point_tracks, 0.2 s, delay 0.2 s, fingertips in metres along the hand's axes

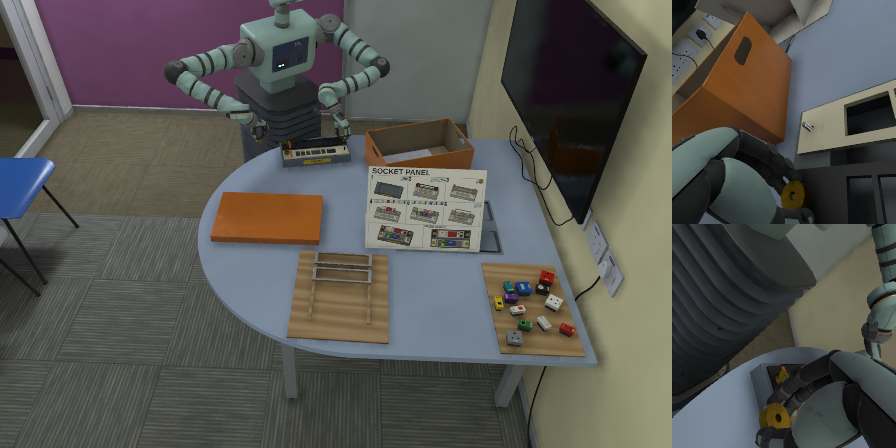R -319 -361 2266, -1 73 68, 68 -49 54, 16, tips 13 24 104, 20 53 105, 5 53 105. L 26 -388 2404, -2 73 68, -78 -44 45, 20, tips 12 -20 105, 21 -53 106, 5 -53 106. Base. Camera 1419, 2 -73 -68
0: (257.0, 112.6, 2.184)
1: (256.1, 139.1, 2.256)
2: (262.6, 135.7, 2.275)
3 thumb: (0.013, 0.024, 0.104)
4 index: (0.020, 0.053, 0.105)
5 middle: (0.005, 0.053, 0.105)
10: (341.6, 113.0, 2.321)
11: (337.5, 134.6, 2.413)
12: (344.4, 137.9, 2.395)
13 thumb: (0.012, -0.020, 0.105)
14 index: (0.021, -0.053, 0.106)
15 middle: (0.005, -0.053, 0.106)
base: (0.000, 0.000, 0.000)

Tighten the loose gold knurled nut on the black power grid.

0: (256.9, 112.6, 2.184)
1: (257.4, 138.4, 2.260)
2: (261.3, 136.3, 2.271)
3 thumb: (0.015, 0.044, 0.097)
4 index: (0.018, 0.043, 0.103)
5 middle: (0.004, 0.044, 0.101)
10: (341.4, 113.2, 2.322)
11: (339.8, 135.1, 2.412)
12: (341.6, 137.8, 2.397)
13 thumb: (0.015, -0.042, 0.099)
14 index: (0.018, -0.044, 0.102)
15 middle: (0.005, -0.044, 0.101)
